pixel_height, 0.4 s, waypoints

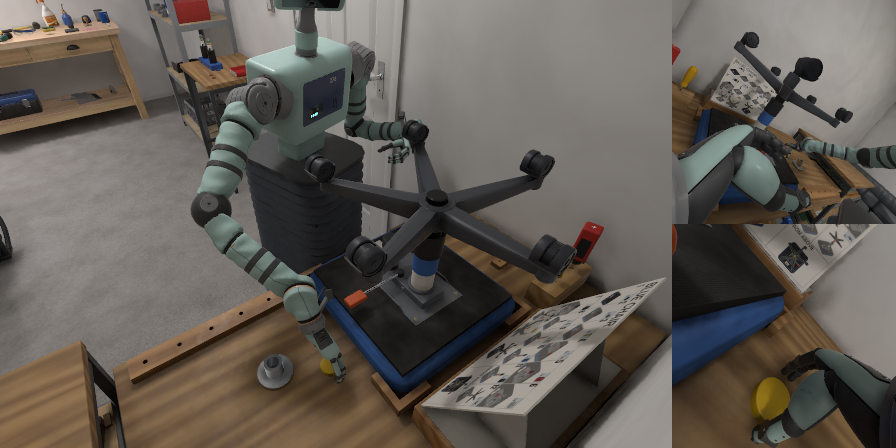R -40 820 454, 0 100 0, 56 0 -83, 68, tips 12 -1 104, 18 79 106, 3 80 105. L 146 572 1047, -90 9 -43, -43 0 90, 50, tips 12 -8 105, 18 -71 105, 3 -70 105. Base. Camera 839, -2 64 77, 100 3 0

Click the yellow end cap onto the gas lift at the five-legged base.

R330364011500500501497t500503500i500498500m500498500 L385153268499499500501t500500500i500500500m500500499 B500500500
